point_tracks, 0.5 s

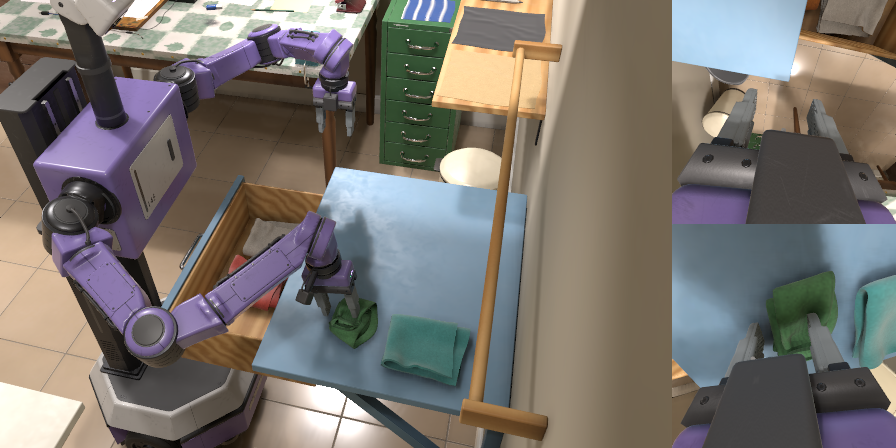R 9 175 1333, 23 74 64, 94 0 -35, 53. L 0 -238 1588, 3 72 70, -96 -16 21, 61. Base. Camera 1865, -3 -72 -70
0: (325.4, 267.3, 1.257)
1: (323.2, 306.6, 1.346)
2: (356.3, 308.3, 1.320)
10: (333.4, 84.2, 1.504)
11: (319.4, 124.4, 1.596)
12: (351.1, 128.6, 1.579)
base: (0.000, 0.000, 0.000)

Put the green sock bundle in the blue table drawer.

0: (325.9, 271.7, 1.265)
1: (323.8, 310.4, 1.354)
2: (356.6, 312.2, 1.329)
10: (333.5, 84.2, 1.504)
11: (319.5, 124.4, 1.596)
12: (351.1, 128.6, 1.579)
